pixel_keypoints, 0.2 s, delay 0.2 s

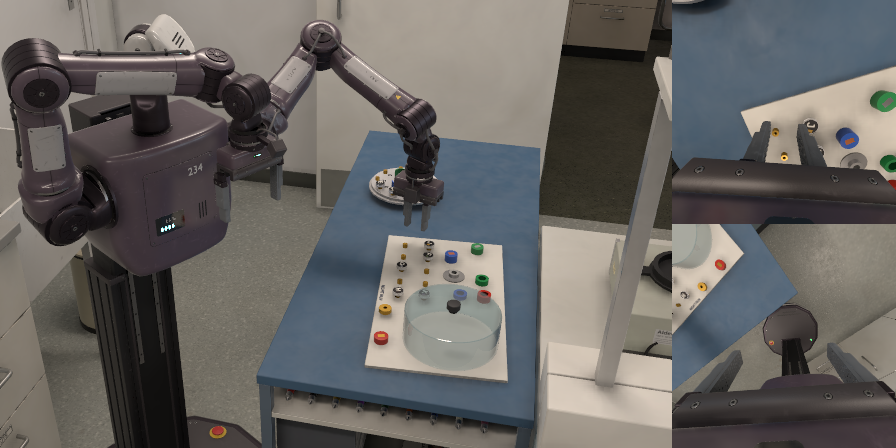R -156 -38 1499, -2 86 51, -71 35 -62, 110. L 194 -3 1979, -1 86 51, 86 27 -43, 34. Base. Camera 1952, 1 -86 -51

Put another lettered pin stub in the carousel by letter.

R412380500441451500387486500 L594459471600529472580522472 B500500500
